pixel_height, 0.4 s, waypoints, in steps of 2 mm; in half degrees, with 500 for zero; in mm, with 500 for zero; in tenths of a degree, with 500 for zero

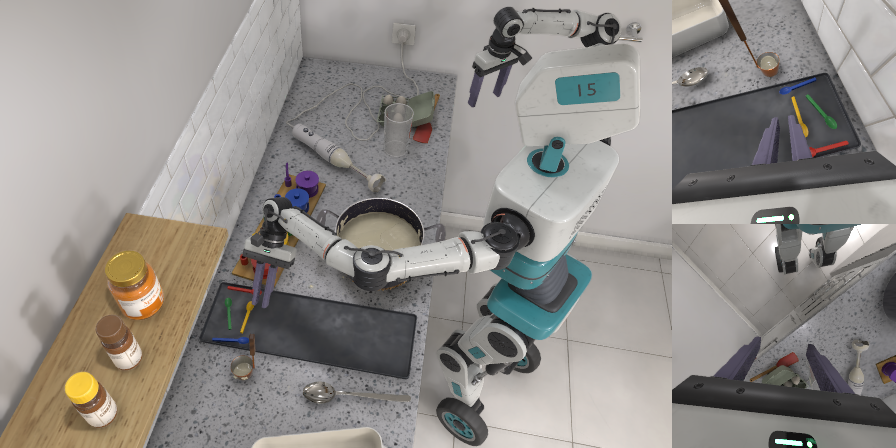R 437 1126 1412, -4 100 6, -86 0 -50, 85. L -211 1348 840, -21 81 -55, -95 -3 32, 17. Base. Camera 2320, -1 77 63, 100 1 0

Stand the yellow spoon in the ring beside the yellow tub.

R484096597500500500500 L258303484494504499500 B500500500
